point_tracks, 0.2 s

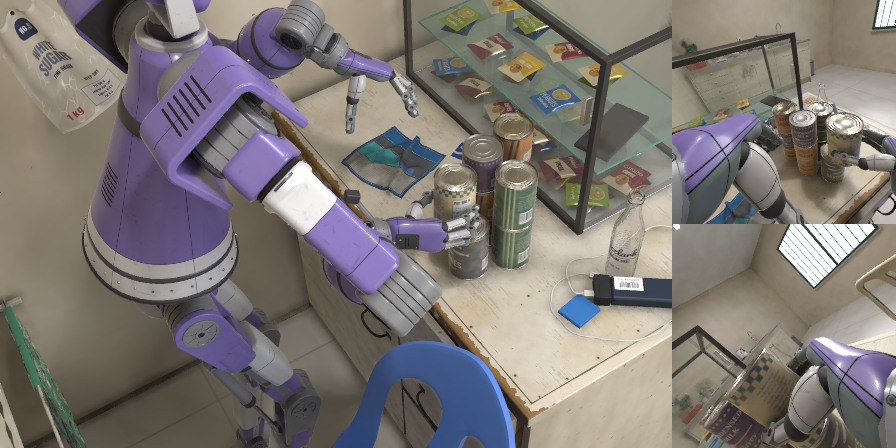R 207 -36 1560, 63 -51 58, 77 40 -50, 67, tips 15 5 125, 20 87 125, 4 88 125, -13 88 122. L 81 -187 1586, 20 88 43, -95 27 -12, 96, tips 15 12 123, 21 -106 124, 4 -106 126, -13 -107 122. Camera 1331, -9 -67 -74
0: (413.0, 237.9, 1.490)
1: (432.3, 192.9, 1.582)
2: (474.1, 212.0, 1.538)
3: (0.015, 0.005, 0.125)
4: (0.020, 0.087, 0.125)
5: (0.004, 0.088, 0.125)
6: (-0.013, 0.088, 0.122)
10: (368.3, 53.1, 1.534)
11: (349.6, 126.3, 1.579)
12: (411.3, 109.4, 1.592)
13: (0.015, 0.012, 0.123)
14: (0.021, -0.106, 0.124)
15: (0.004, -0.106, 0.126)
16: (-0.013, -0.107, 0.122)

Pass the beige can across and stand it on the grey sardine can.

0: (416.4, 236.8, 1.507)
1: (446.7, 193.6, 1.586)
2: (478.6, 213.1, 1.547)
3: (0.018, 0.040, 0.120)
4: (0.020, 0.067, 0.123)
5: (0.004, 0.078, 0.123)
6: (-0.012, 0.083, 0.122)
10: (368.1, 53.2, 1.534)
11: (349.4, 126.4, 1.579)
12: (411.2, 109.5, 1.592)
13: (0.015, 0.012, 0.124)
14: (0.021, -0.106, 0.125)
15: (0.004, -0.106, 0.125)
